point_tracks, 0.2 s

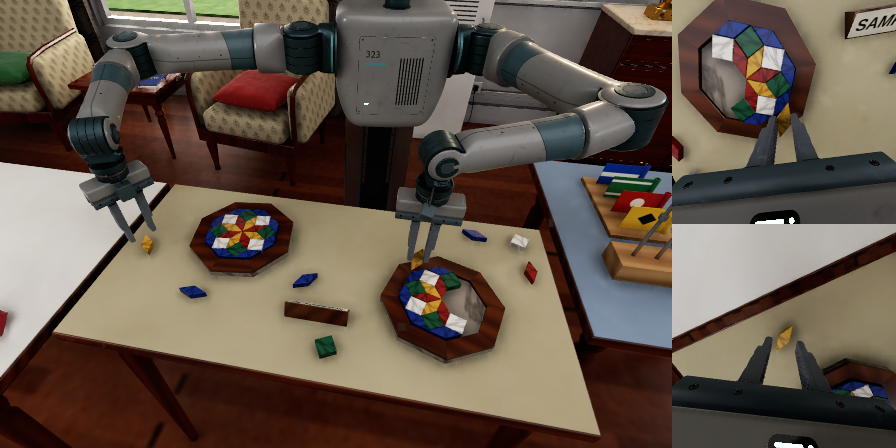R -473 16 912, -1 73 68, 68 -50 54, 41. L 184 68 839, -1 73 68, -98 -13 13, 23. Base. Camera 695, 1 -73 -68
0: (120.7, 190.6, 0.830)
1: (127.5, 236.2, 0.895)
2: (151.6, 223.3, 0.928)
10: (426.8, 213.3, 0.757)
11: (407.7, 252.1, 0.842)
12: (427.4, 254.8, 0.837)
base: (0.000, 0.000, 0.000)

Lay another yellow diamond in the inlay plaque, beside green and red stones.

0: (120.7, 190.7, 0.830)
1: (127.4, 236.2, 0.896)
2: (151.6, 223.4, 0.928)
10: (455.4, 230.4, 0.726)
11: (438.0, 269.0, 0.811)
12: (447.5, 271.8, 0.806)
